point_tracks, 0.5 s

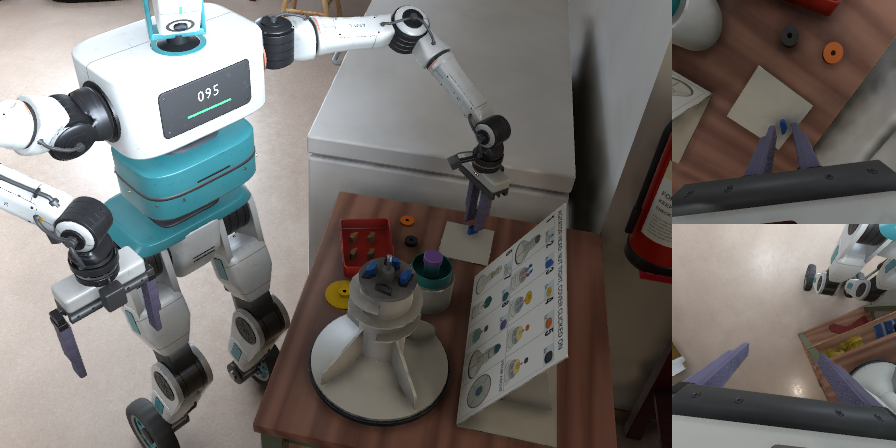R -354 195 1138, -2 75 66, 71 -45 54, 128. L 337 -8 1706, -2 75 66, -46 -59 66, 29. Base. Camera 1881, 2 -75 -66
0: (102.9, 292.2, 1.059)
1: (75.7, 368.6, 1.098)
2: (156.1, 319.4, 1.177)
10: (481.5, 180.6, 1.627)
11: (467.7, 213.7, 1.722)
12: (479.5, 225.6, 1.690)
base: (0.000, 0.000, 0.000)

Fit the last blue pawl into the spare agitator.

10: (480.5, 185.9, 1.637)
11: (470.3, 222.0, 1.723)
12: (475.1, 226.9, 1.710)
